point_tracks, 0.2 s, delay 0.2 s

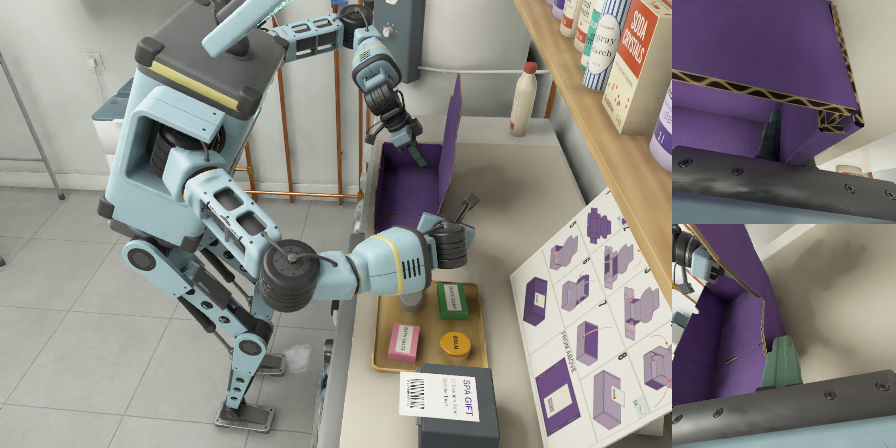R 241 -9 1191, 15 -24 96, 94 33 -6, 0. L 232 -171 1431, 56 70 45, 15 -61 78, 9. Base. Camera 1631, -3 -79 -61
0: (444.9, 233.0, 1.076)
1: (438.2, 217.4, 1.191)
2: (446.7, 220.4, 1.190)
10: (398.6, 124.5, 1.377)
11: (421.2, 156.7, 1.442)
12: (421.0, 162.2, 1.420)
base: (0.000, 0.000, 0.000)

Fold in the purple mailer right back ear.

0: (412.4, 222.9, 1.117)
1: (415.7, 207.6, 1.230)
2: (424.3, 209.1, 1.225)
10: (398.1, 125.5, 1.380)
11: (421.3, 157.5, 1.443)
12: (421.1, 162.3, 1.424)
